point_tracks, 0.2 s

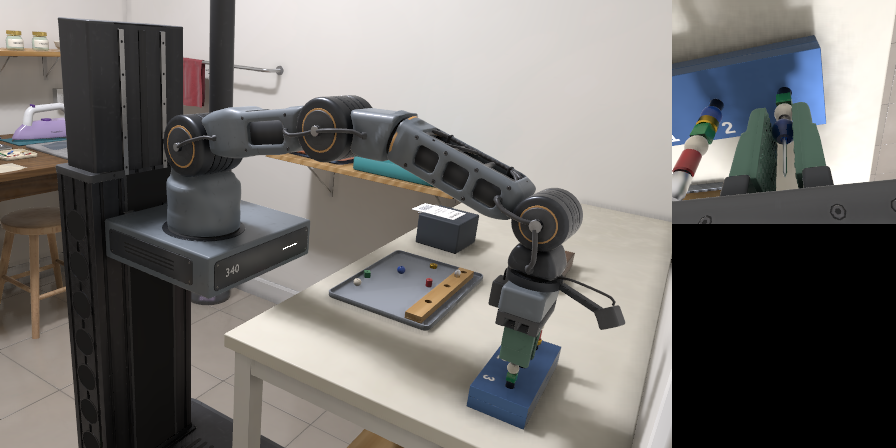R 246 171 768, -9 94 32, -55 23 -81, 16. Base. Camera 477, 8 -94 -32
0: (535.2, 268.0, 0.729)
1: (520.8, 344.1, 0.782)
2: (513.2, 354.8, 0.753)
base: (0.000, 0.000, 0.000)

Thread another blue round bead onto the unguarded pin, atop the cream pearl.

0: (534.1, 271.5, 0.731)
1: (521.7, 345.2, 0.790)
2: (510.9, 360.5, 0.749)
